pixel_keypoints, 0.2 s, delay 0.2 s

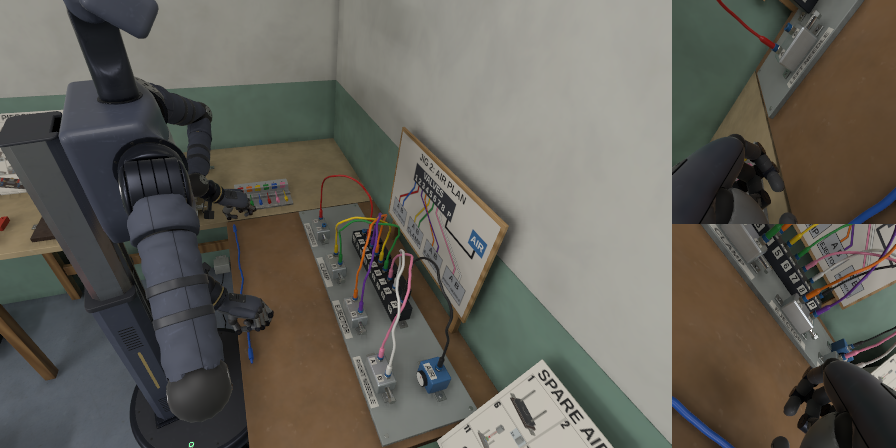R -206 275 910, 16 90 40, 96 -24 15, 11, tips 17 29 107, 17 65 108, 6 44 74, -10 40 66, -22 39 59. L -336 -25 1260, -7 54 84, -95 23 -23, 11, tips 18 -28 106, 18 -65 108, 6 -43 74, -10 -41 66, -21 -39 59. Base. Camera 843, 4 -78 -63

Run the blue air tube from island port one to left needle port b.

R401620473406683467420676470t500500500i500500500m500500500l500500499 L392466495392496496404492499t501500500i501500500m500500500l500500500 B500500500
